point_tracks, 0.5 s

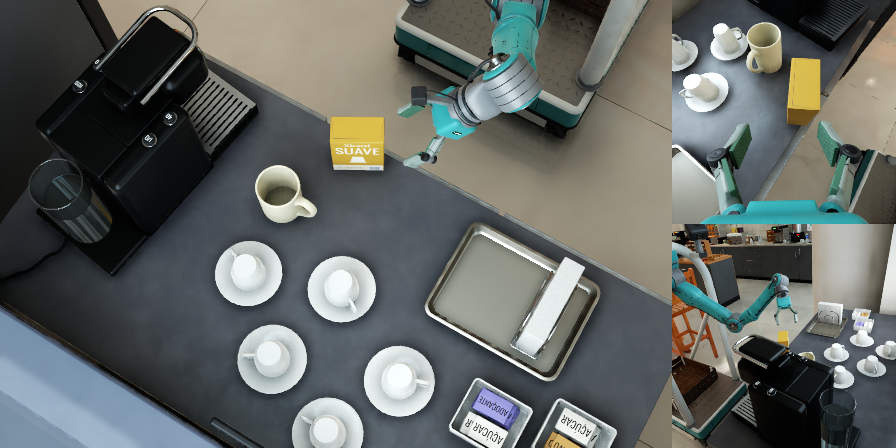R 123 -148 1633, -64 30 70, -9 -94 32, 82. Camera 1660, -5 -32 -95
0: (457.9, 109.7, 1.548)
1: (409.8, 164.2, 1.616)
2: (403.2, 109.7, 1.649)

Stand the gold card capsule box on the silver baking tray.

0: (438.7, 101.1, 1.561)
1: (386.0, 149.4, 1.630)
2: (387.4, 95.4, 1.663)
